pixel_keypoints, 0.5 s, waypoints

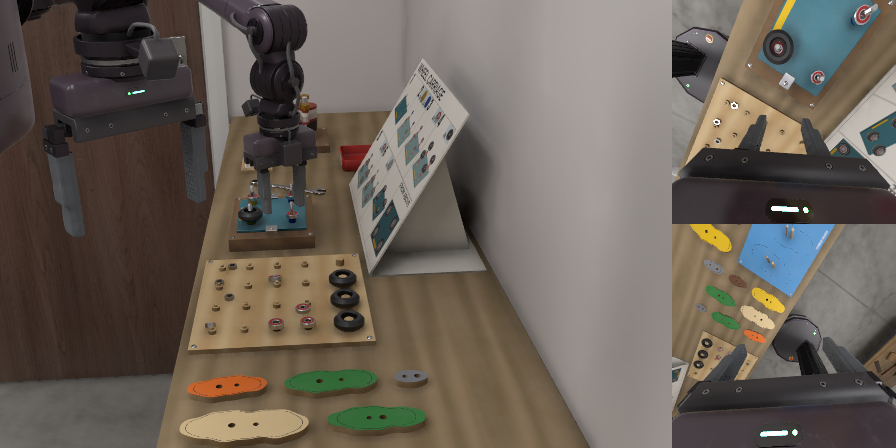R -180 -19 712, 2 92 39, -77 26 -59, 110. L -88 -36 1306, 2 92 40, 86 -22 46, 50. Base. Camera 571, -2 -92 -39

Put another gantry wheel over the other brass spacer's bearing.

R284272499363443499233496499 L493404428513505434477522427 B500500500
